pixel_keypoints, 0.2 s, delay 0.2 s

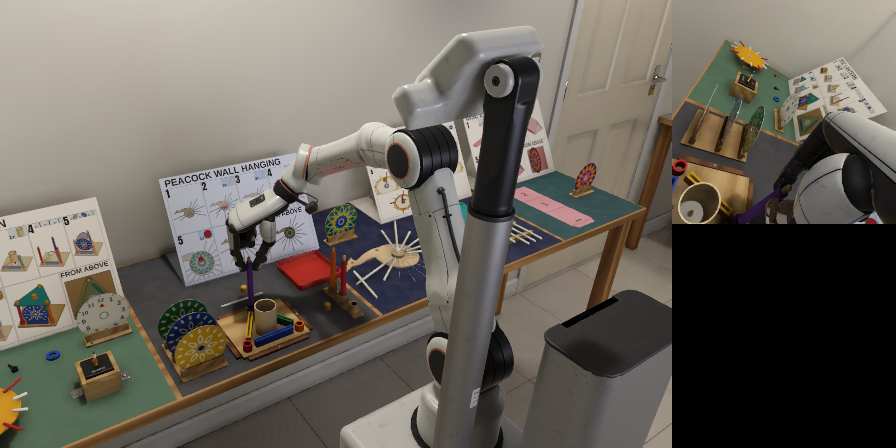R -213 98 1405, -12 87 47, -97 1 -26, 0, tips 21 50 176, 23 79 178, 9 64 90, -15 60 80, -31 60 72. Base. Camera 923, 2 -88 -48

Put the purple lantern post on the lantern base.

R415496501416560500410560501t502515495i503486495m500500500r500500500l501500500 B500500500
